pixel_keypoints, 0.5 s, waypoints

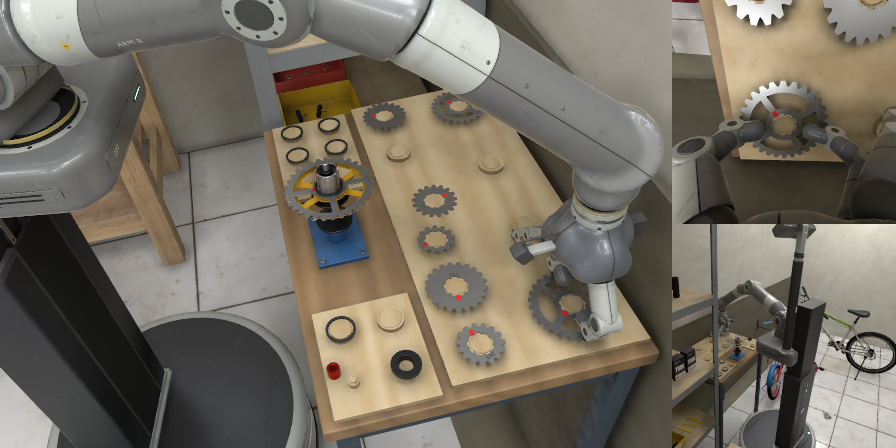R 325 106 875, 11 68 73, -18 -71 69, 46, tips 0 -36 158, 30 125 157, 0 34 160, -30 125 157. Base. Camera 1567, -11 -68 -73

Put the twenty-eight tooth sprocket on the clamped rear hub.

R749532505744642507725592502t500503500i500500500m500496500r500501500 B500500500
